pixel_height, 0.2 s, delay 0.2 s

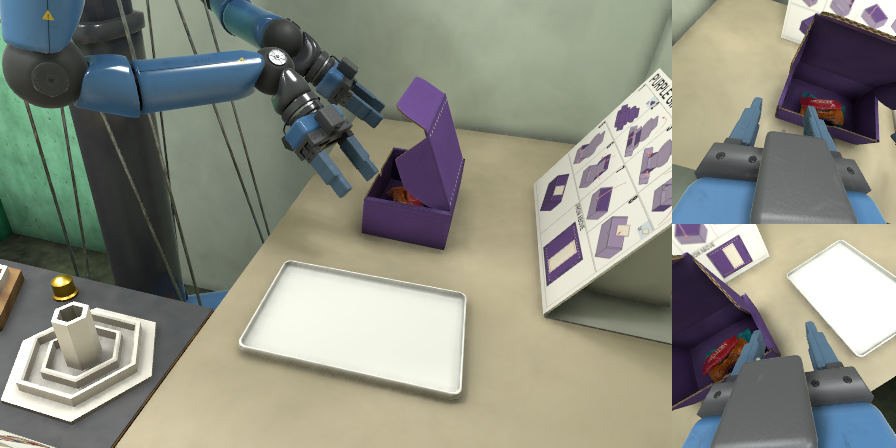R 45 364 708, 63 61 -48, -63 4 -77, 60. L 90 339 946, 82 56 -11, -13 0 -99, 60. Base. Camera 483, 2 54 84, 100 -4 0

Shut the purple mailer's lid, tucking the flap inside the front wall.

R379187128507482525500 L371087196524526515500 B500500500
